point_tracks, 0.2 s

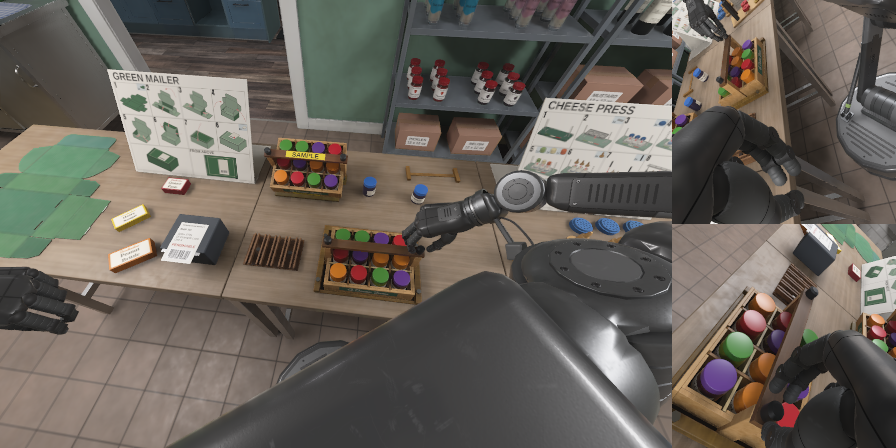R 198 53 580, -5 55 84, -99 -13 3, 24, tips 15 27 125, 24 66 125, 6 66 125, -10 40 63, -22 40 58. L -440 155 390, 0 56 83, -99 11 -7, 10, tips 15 -34 125, 24 -60 125, 6 -59 125, -10 -40 66, -21 -39 59. Base. Head -27 56. Camera 1459, 0 -56 -83
0: (441.9, 216.3, 0.480)
1: (430.5, 247.3, 0.579)
2: (411.4, 244.8, 0.581)
3: (0.015, 0.027, 0.125)
4: (0.024, 0.066, 0.125)
5: (0.006, 0.066, 0.125)
6: (-0.010, 0.040, 0.063)
7: (-0.022, 0.040, 0.058)
10: (-46.7, 299.8, 0.291)
11: (40.2, 324.6, 0.389)
12: (61.3, 321.9, 0.391)
13: (0.015, -0.034, 0.125)
14: (0.024, -0.060, 0.125)
15: (0.006, -0.059, 0.125)
16: (-0.010, -0.040, 0.066)
17: (-0.021, -0.039, 0.059)
base: (0.000, 0.000, 0.000)
head: (-0.472, 0.977)

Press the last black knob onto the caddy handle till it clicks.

0: (441.7, 211.5, 0.468)
1: (430.1, 243.9, 0.567)
2: (410.6, 241.4, 0.568)
4: (0.024, 0.067, 0.125)
5: (0.006, 0.065, 0.125)
6: (-0.010, 0.039, 0.065)
10: (-47.2, 300.1, 0.290)
11: (40.0, 324.9, 0.389)
12: (61.0, 322.2, 0.391)
13: (0.015, -0.035, 0.125)
